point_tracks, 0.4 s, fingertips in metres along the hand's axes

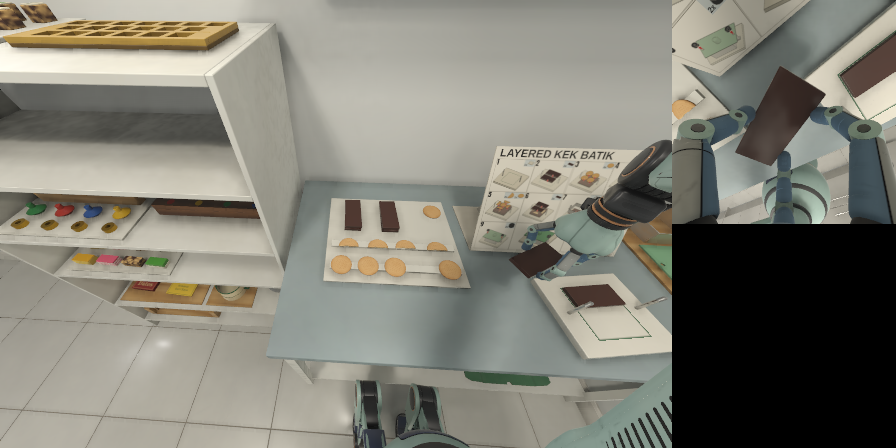R 485 86 519, -1 64 77, 39 71 -59, 69, tips 0 -45 147, 36 21 147, -36 21 147. Base. Camera 1400, 0 -64 -76
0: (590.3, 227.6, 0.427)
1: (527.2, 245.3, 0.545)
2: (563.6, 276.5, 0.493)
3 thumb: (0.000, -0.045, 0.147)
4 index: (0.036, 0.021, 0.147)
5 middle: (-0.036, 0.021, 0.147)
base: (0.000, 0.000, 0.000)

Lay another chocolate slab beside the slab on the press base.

0: (662.7, 253.7, 0.389)
1: (585.9, 268.3, 0.505)
2: (614.8, 300.9, 0.457)
3 thumb: (0.000, -0.038, 0.146)
4 index: (0.034, 0.016, 0.146)
5 middle: (-0.034, 0.016, 0.146)
